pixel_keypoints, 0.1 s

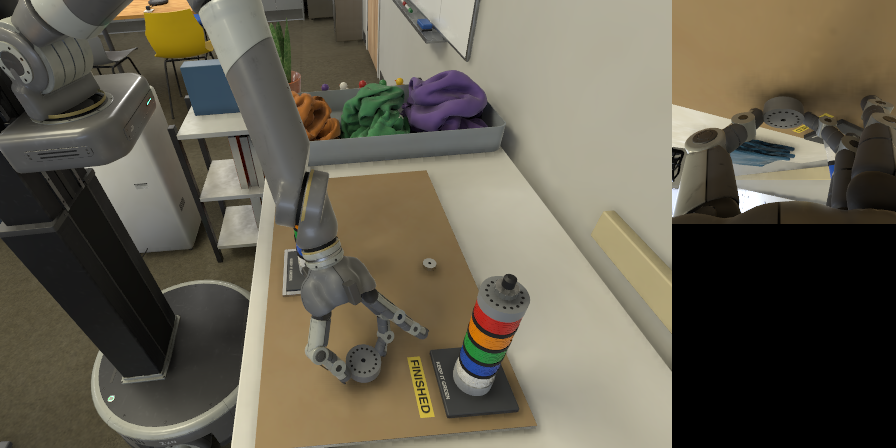R 42 215 623, 33 91 26, 83 -41 39, 51, tips 0 -39 176, 30 106 171, 0 35 178, -30 103 173. Base. Camera 626, -5 -74 -67

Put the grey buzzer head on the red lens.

R494570479505681485532653479t500509499i500494503m500487497r500505496 B500500500
